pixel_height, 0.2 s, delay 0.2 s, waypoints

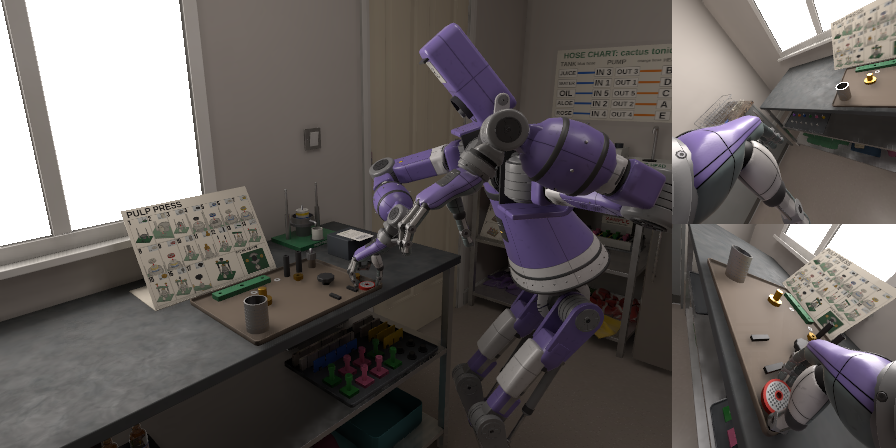R 72 591 1338, -1 100 0, -99 -1 13, 46, tips 14 14 125, 24 76 126, 6 75 126, -10 40 66. L 170 289 816, 0 100 0, 99 0 11, 96, tips 15 12 123, 21 -106 124, 4 -106 125, -13 -107 122. Base. Camera 611, -1 29 96, 100 3 0

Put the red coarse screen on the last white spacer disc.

R365281018500500499483t500507499i499496500m500495499r500500497 L435242321 B500500500
